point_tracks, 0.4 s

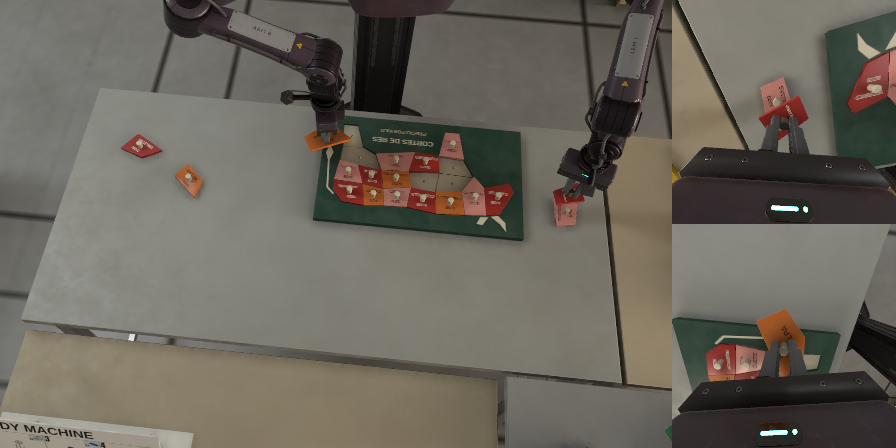R -26 -222 1524, -1 44 90, -8 -89 44, 12. L 555 -78 1450, -1 44 90, -90 -39 18, 12. Base. Camera 1345, 1 -44 -90
0: (324.1, 103.3, 1.417)
1: (324.8, 138.7, 1.517)
2: (323.8, 127.8, 1.532)
10: (590.2, 162.7, 1.343)
11: (564.1, 187.2, 1.453)
12: (577.5, 192.4, 1.447)
base: (0.000, 0.000, 0.000)

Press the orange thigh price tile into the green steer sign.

0: (354.6, 112.8, 1.416)
1: (351.2, 145.2, 1.519)
2: (354.3, 139.0, 1.527)
10: (590.4, 162.8, 1.343)
11: (566.7, 188.2, 1.453)
12: (575.1, 191.5, 1.449)
